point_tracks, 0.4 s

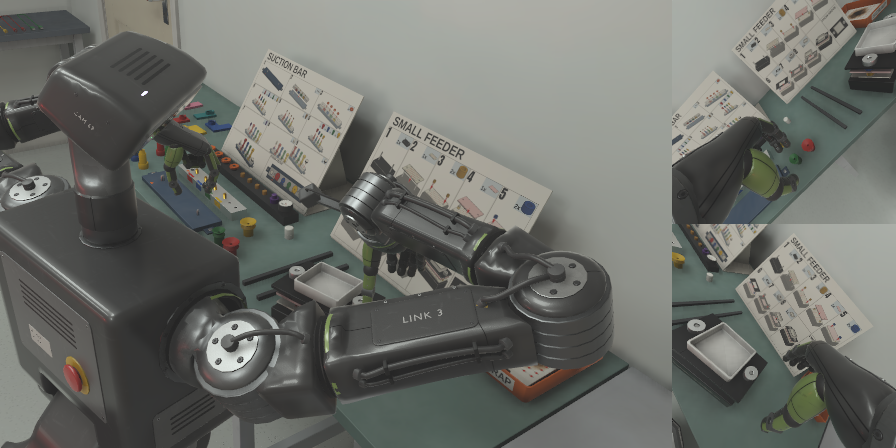R 72 91 1042, -5 86 52, 47 -44 77, 89, tips 15 -5 124, 21 99 126, 5 99 125, -12 100 122, -28 99 105. L -276 -72 1292, -5 86 50, -92 16 -36, 40, tips 15 -19 124, 24 -74 125, 7 -74 125, -10 -40 66, -21 -39 60. Base. Camera 1563, 5 -86 -50
0: (388.0, 215.3, 0.980)
1: (366.1, 300.3, 1.000)
2: (395.5, 264.8, 1.083)
3: (0.015, -0.005, 0.124)
4: (0.021, 0.099, 0.126)
5: (0.005, 0.099, 0.125)
6: (-0.012, 0.100, 0.122)
7: (-0.028, 0.099, 0.105)
10: (188.0, 127.6, 1.232)
11: (176.0, 187.9, 1.281)
12: (207.2, 183.6, 1.303)
13: (0.015, -0.019, 0.124)
14: (0.024, -0.074, 0.125)
15: (0.007, -0.074, 0.125)
16: (-0.010, -0.040, 0.066)
17: (-0.021, -0.039, 0.060)
base: (0.000, 0.000, 0.000)

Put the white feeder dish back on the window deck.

0: (445.5, 243.8, 0.919)
1: (425.0, 335.1, 0.936)
2: (444.2, 292.7, 1.024)
3: (0.015, -0.006, 0.124)
7: (-0.028, 0.100, 0.105)
10: (187.7, 127.6, 1.231)
11: (175.7, 187.9, 1.281)
12: (206.9, 183.6, 1.303)
14: (0.024, -0.075, 0.125)
base: (0.000, 0.000, 0.001)
